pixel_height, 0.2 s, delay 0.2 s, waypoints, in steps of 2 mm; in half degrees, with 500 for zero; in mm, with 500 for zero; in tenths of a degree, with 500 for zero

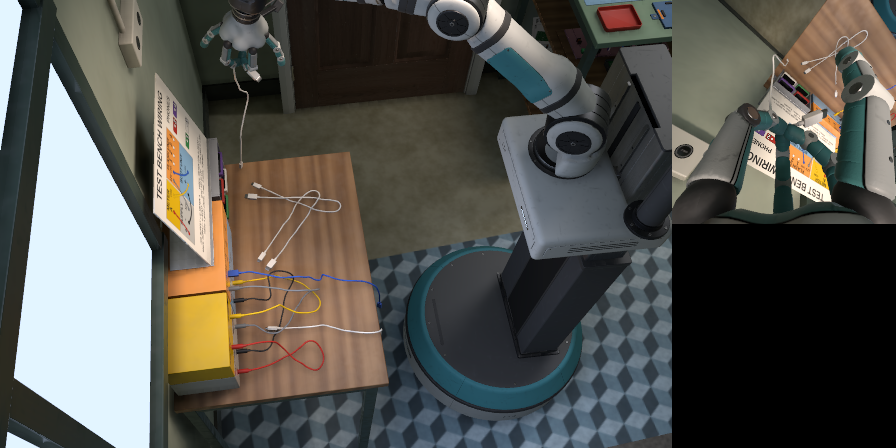R -221 1110 1059, -20 98 5, -13 2 -99, 0, tips 0 -7 136, 88 -29 145, 6 3 132, -5 4 137, -89 -29 146. Base. Camera 2360, 0 87 50, 100 0 0

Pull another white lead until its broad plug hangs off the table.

R241064619t500509492i500500501m494498497r508493493l500500500 B500500500
